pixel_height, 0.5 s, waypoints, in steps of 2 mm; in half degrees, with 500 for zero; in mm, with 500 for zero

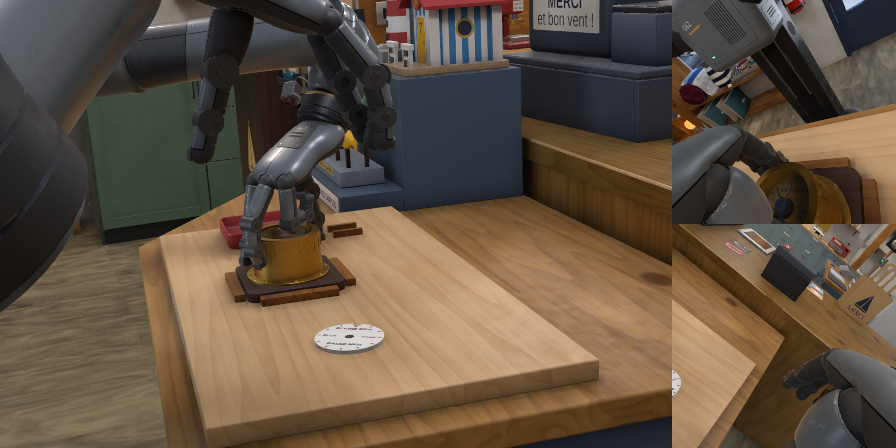R -42 106 634, 0 100 0, 97 0 24, 96, tips 17 -13 122, 29 106 123, 6 107 125, -18 107 121. L -76 286 993, -1 100 -1, 65 1 76, 89, tips 17 5 124, 28 -99 126, 6 -101 125, -13 -40 67. Camera 1195, -2 26 96, 100 7 0

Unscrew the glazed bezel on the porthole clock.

Rt500500500 L285241454500500500479t500482501i499508500m500512500r500500498
